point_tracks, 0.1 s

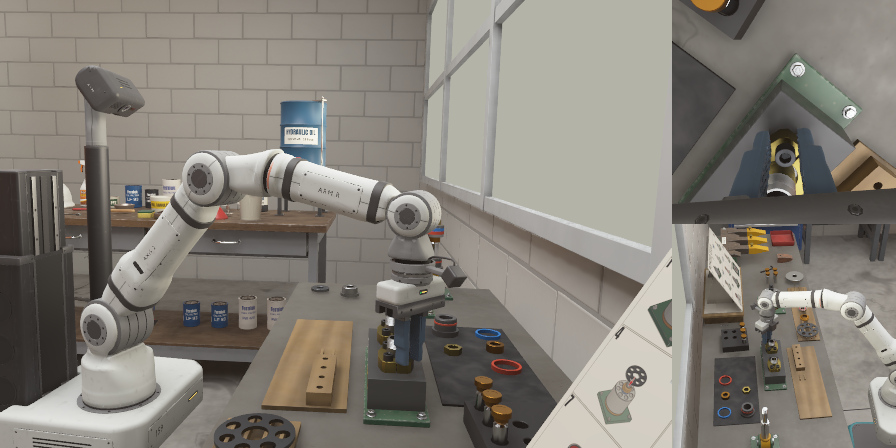R 116 206 819, -2 99 13, -77 7 -64, 21. Base. Camera 397, 2 -99 -13
0: (410.8, 279.2, 0.804)
1: (416.8, 350.5, 0.832)
2: (399.2, 356.4, 0.806)
base: (0.000, 0.000, 0.000)

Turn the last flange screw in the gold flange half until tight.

0: (412.4, 278.7, 0.806)
1: (412.9, 347.3, 0.845)
2: (405.9, 358.3, 0.798)
